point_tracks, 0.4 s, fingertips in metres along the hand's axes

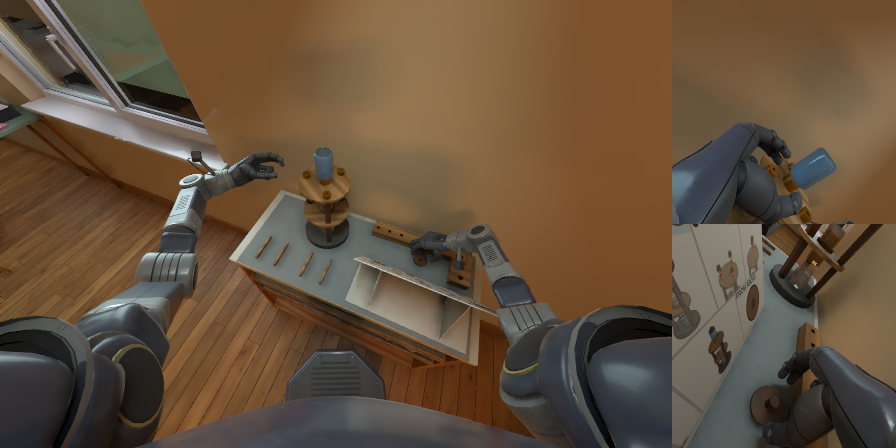R 337 122 868, 0 57 82, -84 -44 31, 58, tips 15 10 125, 24 83 126, 6 83 126, -10 40 66, -21 39 60. L -181 -169 681, 98 15 -11, -19 80 -56, 44, tips 14 -17 124, 24 -76 125, 6 -76 126, -10 -41 66, -21 -39 59. Base. Head -1 55. Camera 841, 0 -57 -82
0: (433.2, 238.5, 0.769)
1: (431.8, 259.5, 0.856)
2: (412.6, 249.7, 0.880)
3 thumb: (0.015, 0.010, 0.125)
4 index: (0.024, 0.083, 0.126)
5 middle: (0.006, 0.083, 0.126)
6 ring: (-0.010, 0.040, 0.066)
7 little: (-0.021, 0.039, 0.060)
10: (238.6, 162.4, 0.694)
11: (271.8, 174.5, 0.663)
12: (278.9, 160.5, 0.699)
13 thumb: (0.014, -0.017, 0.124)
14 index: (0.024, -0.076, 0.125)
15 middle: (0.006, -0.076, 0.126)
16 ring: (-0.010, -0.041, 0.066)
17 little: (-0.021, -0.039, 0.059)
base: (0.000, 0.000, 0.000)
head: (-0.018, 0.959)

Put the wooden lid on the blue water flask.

0: (431.2, 241.2, 0.787)
1: (426.6, 259.7, 0.877)
2: (414.6, 253.6, 0.893)
3 thumb: (0.015, 0.025, 0.125)
4 index: (0.024, 0.070, 0.126)
5 middle: (0.006, 0.070, 0.126)
10: (238.7, 162.4, 0.695)
11: (271.8, 174.4, 0.664)
12: (279.0, 160.5, 0.699)
13 thumb: (0.015, -0.018, 0.124)
head: (-0.017, 0.958)
